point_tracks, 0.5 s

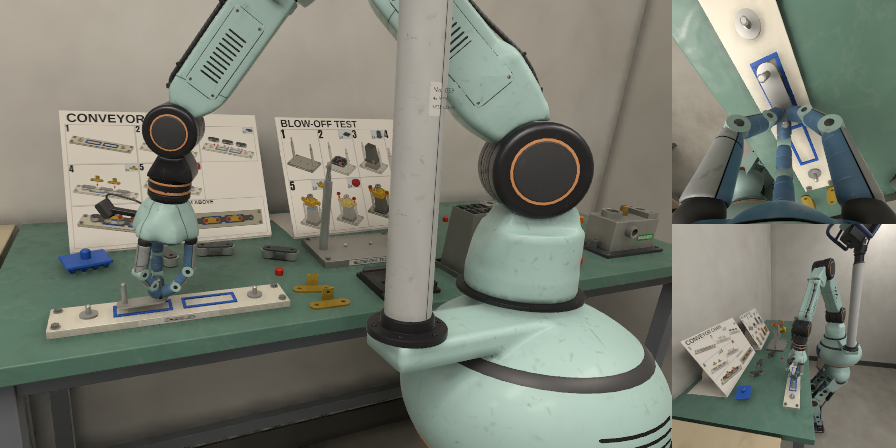R -273 99 757, -20 92 33, 47 -20 86, 2, tips 0 -9 147, 10 5 147, -6 4 146. Base. Camera 394, 7 -95 -31
0: (166.3, 215.0, 0.718)
1: (154.3, 288.8, 0.748)
2: (165.2, 284.3, 0.767)
3: (0.000, -0.009, 0.147)
4: (0.010, 0.005, 0.147)
5: (-0.006, 0.004, 0.146)
base: (0.000, 0.000, 0.000)

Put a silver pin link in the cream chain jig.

0: (168.4, 219.6, 0.718)
1: (154.6, 291.6, 0.751)
2: (164.9, 287.6, 0.768)
3: (0.002, 0.005, 0.139)
4: (-0.009, -0.009, 0.133)
5: (0.005, -0.002, 0.140)
